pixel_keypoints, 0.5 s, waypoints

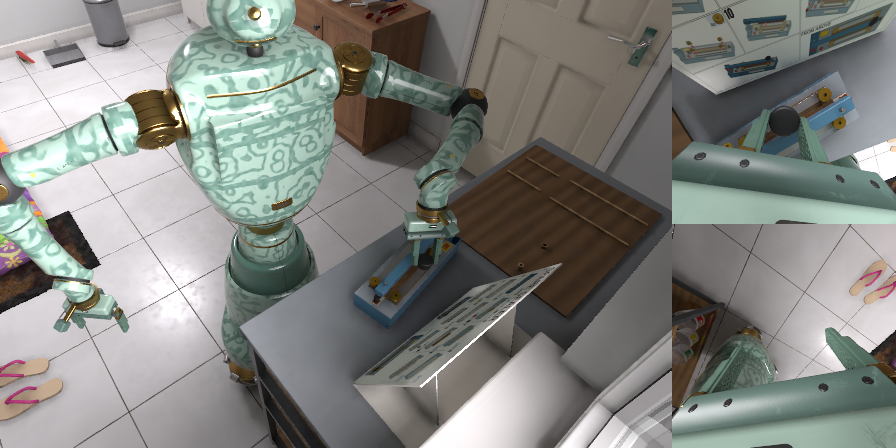R -629 273 1239, -3 68 73, -100 -8 3, 110. L 212 83 1095, 0 85 53, -99 6 -9, 38. Base. Camera 1798, 3 -68 -73

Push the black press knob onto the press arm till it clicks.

R252612500292652500245647499 L553506479539571481559569480
